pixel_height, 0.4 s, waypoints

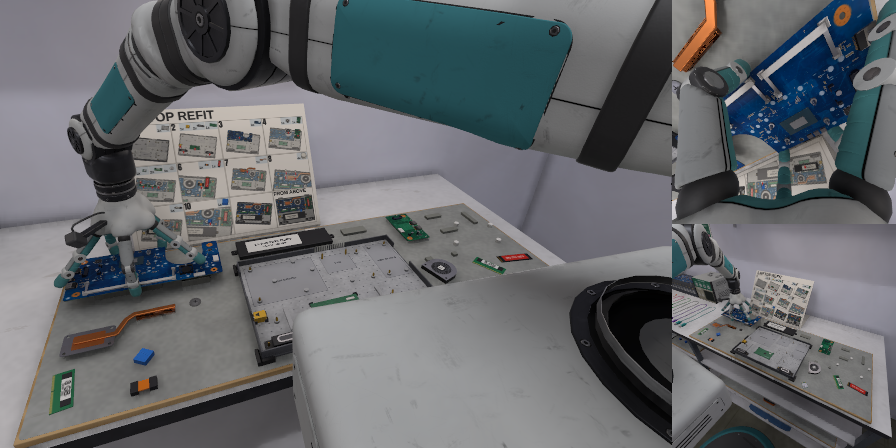R -353 457 569, -1 100 0, -36 0 93, 126, tips 0 -70 149, 113 -36 129, 42 58 148, -42 58 148, -113 -37 129. Base. Camera 501, 3 52 85, 100 -5 0

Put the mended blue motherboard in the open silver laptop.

R133252072500500500485t500506500i500500500m499496500r502496501l500500499 B500500500
